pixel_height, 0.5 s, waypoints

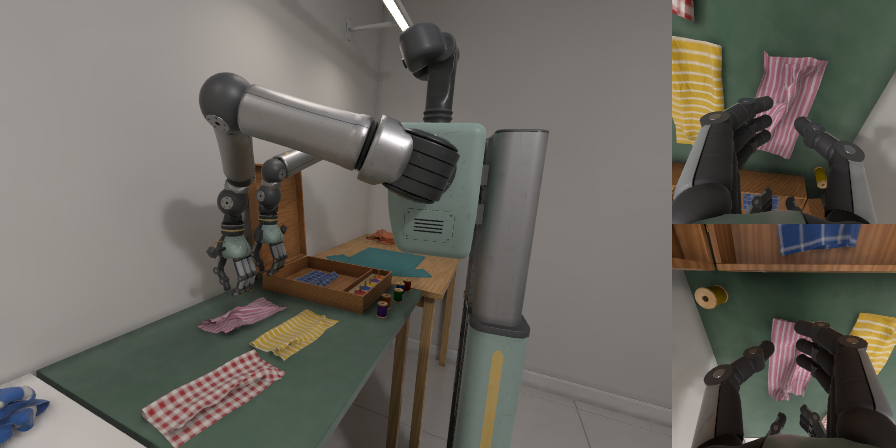R -204 323 1014, 0 100 0, 93 0 -37, 24, tips 0 -20 144, 23 21 146, 0 22 146, -23 21 146. L -263 329 854, 1 100 0, -93 1 37, 25, tips 0 21 144, 23 -21 146, 0 -22 146, -23 -22 146. Base. Camera 437, 1 16 99, 100 -5 0

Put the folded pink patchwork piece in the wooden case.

R254288053499517498505t500496502i500502501m500501501r500501500 L210305052500515498505t500502501i500498500m500499501r500499500 B500500500
